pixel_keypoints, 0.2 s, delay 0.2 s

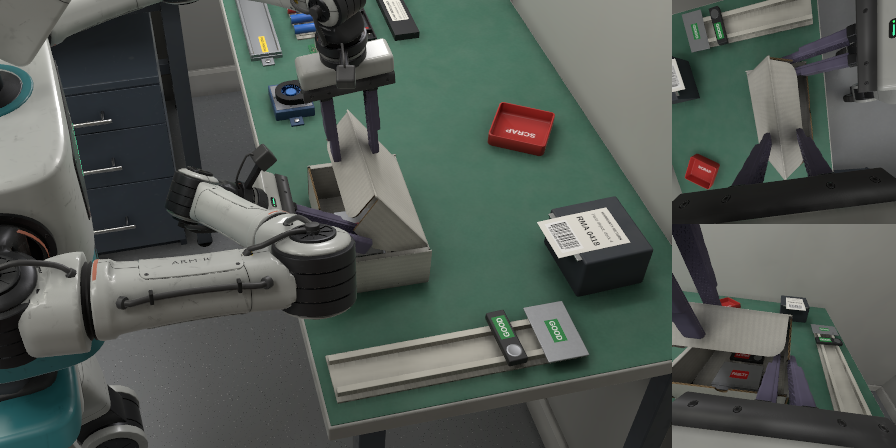R 34 21 1327, 85 22 48, 19 71 -68, 14. L 27 -114 1375, 11 68 72, -97 23 -7, 46. Base. Camera 1061, 0 -70 -71

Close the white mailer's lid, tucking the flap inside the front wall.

R431496494503512495508537494 L511290503498392502538378502 B500500500
